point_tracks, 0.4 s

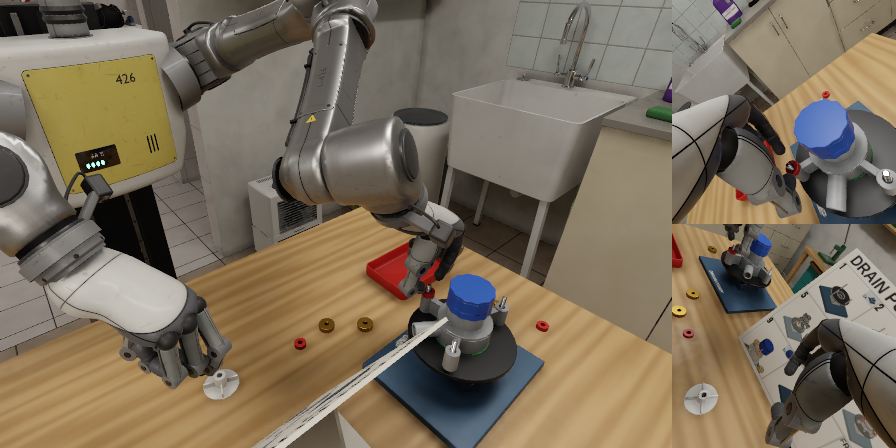R -165 149 411, 0 85 53, 97 14 -22, 22, tips 15 24 122, 17 77 123, 7 47 80, -11 44 71. L 128 82 540, 0 85 53, -75 35 -56, 14, tips 16 -29 122, 18 -72 124, 7 -47 80, -11 -43 71. Base. Camera 477, 0 -85 -53
0: (149.2, 276.1, 0.347)
1: (160.3, 360.8, 0.415)
2: (195.7, 369.5, 0.406)
3: (0.015, 0.024, 0.122)
4: (0.017, 0.077, 0.123)
5: (0.007, 0.047, 0.080)
6: (-0.011, 0.044, 0.071)
10: (440.6, 206.7, 0.476)
11: (419.9, 287.9, 0.531)
12: (435.3, 277.1, 0.550)
13: (0.016, -0.029, 0.122)
14: (0.018, -0.072, 0.124)
15: (0.007, -0.047, 0.080)
16: (-0.011, -0.043, 0.071)
base: (0.000, 0.000, 0.000)

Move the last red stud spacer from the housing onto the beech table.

0: (149.3, 276.3, 0.347)
1: (160.3, 360.9, 0.415)
2: (195.8, 369.6, 0.406)
3: (0.016, 0.024, 0.122)
6: (-0.010, 0.044, 0.070)
10: (437.9, 220.6, 0.487)
11: (418.2, 298.7, 0.541)
12: (432.9, 288.2, 0.560)
13: (0.016, -0.030, 0.122)
14: (0.017, -0.071, 0.124)
15: (0.006, -0.047, 0.080)
16: (-0.011, -0.043, 0.072)
